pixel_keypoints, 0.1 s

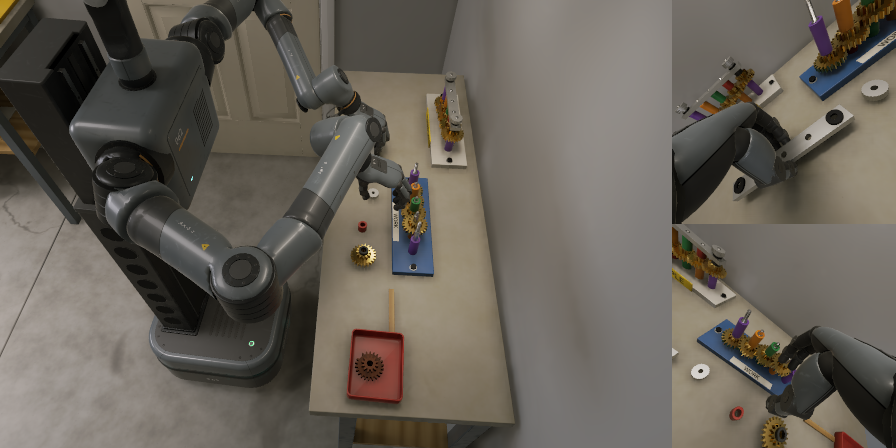R 101 -66 1059, 1 56 83, 100 1 -2, 50, tips 17 13 123, 27 80 124, 6 80 124, -16 80 121. L 93 -214 1311, 0 57 82, -100 -5 3, 20, tips 17 -28 123, 25 -64 125, 6 -64 125, -14 -64 121. Base. Camera 981, 0 -57 -82

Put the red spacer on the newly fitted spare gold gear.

R537416536520468533548468533t500499500i500500500m500501500r500500500 L535334500528383500537384500t503473490i499517494m500509496r499502500 B500500500
